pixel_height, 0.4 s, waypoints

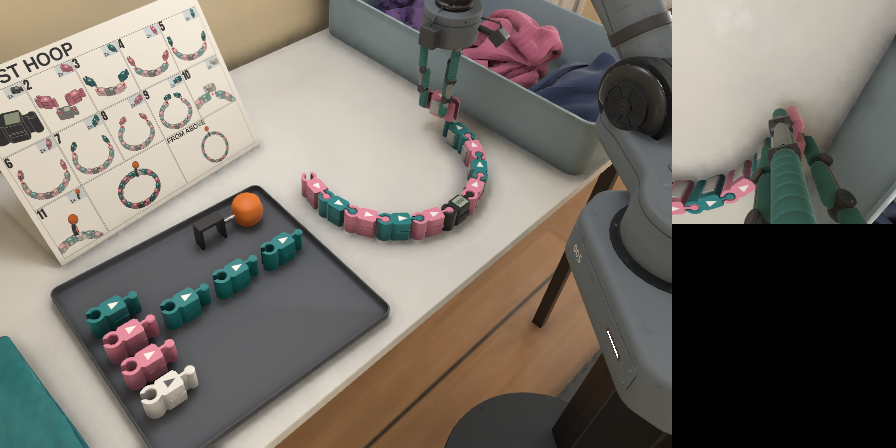R 217 694 981, 1 100 0, -31 1 95, 37. Base. Camera 766, 2 73 68, 100 -3 0

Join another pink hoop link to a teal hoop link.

R435109052501500501489 B500500500
